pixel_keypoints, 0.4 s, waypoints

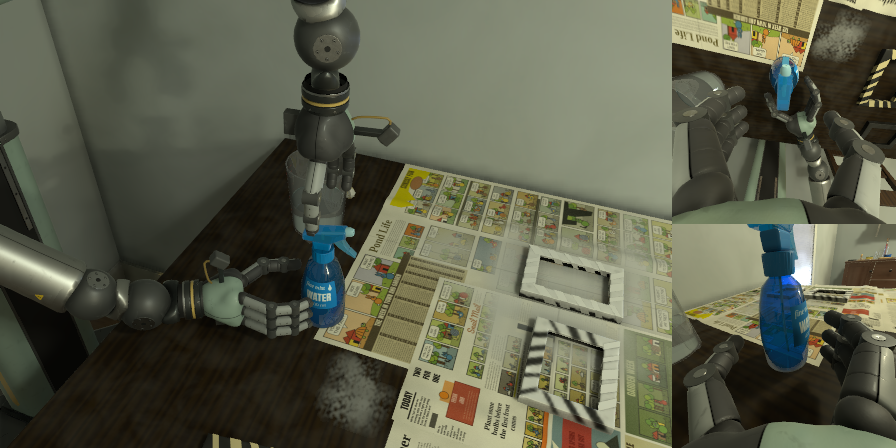R -63 104 896, 98 -8 19, 19 62 -76, 92, tips 0 -58 145, 23 52 146, 0 52 146, -23 52 146. L -19 -35 793, -4 77 63, -23 61 -76, 91, tips 0 57 145, 23 -51 146, 0 -51 146, -23 -51 146. Camera 1464, 2 -78 -63

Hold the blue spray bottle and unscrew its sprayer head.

R427607525494565517506629531t500507500i500492500m500492500r500492500 L491362511481503516496444503t500493500i500508500m500508500r500508500
